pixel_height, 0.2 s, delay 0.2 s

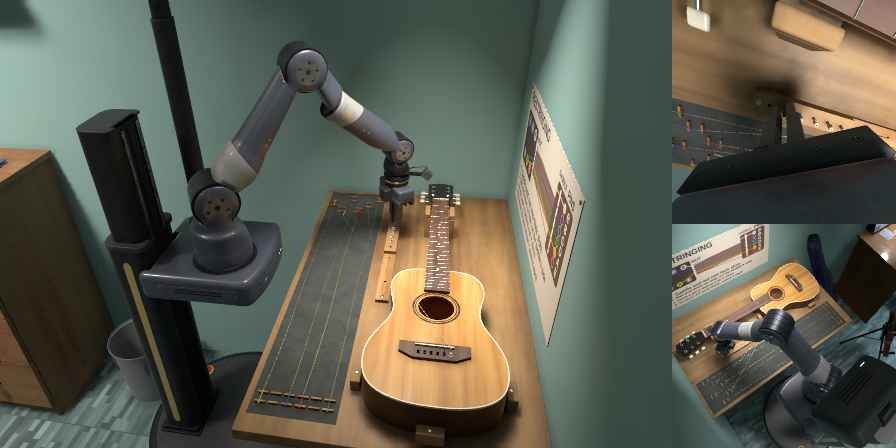R 135 773 1217, 0 100 0, 41 0 -91, 10. Base. Camera 816, -2 54 84, 100 4 0

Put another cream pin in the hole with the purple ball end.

R395219044500500500490 B500500500
